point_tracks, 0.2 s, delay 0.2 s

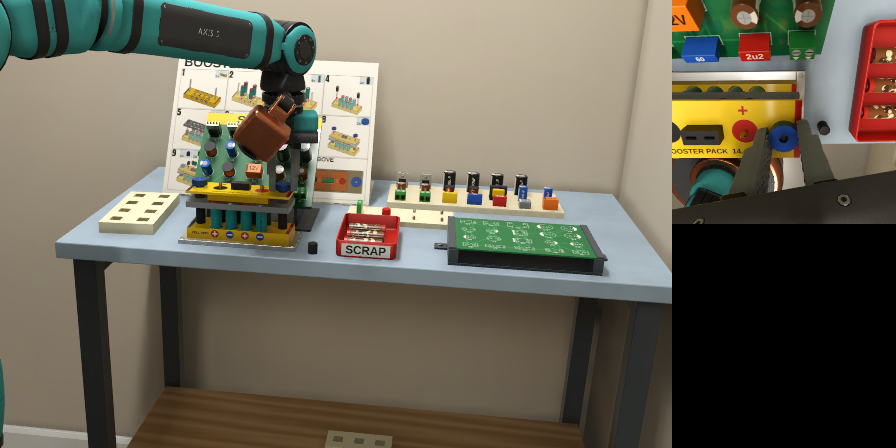R -89 -68 1321, -3 95 31, 100 -1 10, 25. Camera 1312, 3 -95 -32
0: (282.5, 111.3, 1.283)
1: (268.8, 182.3, 1.319)
2: (295.4, 182.3, 1.323)

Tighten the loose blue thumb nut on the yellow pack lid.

0: (282.8, 110.9, 1.282)
1: (266.8, 179.6, 1.332)
2: (298.1, 184.4, 1.309)
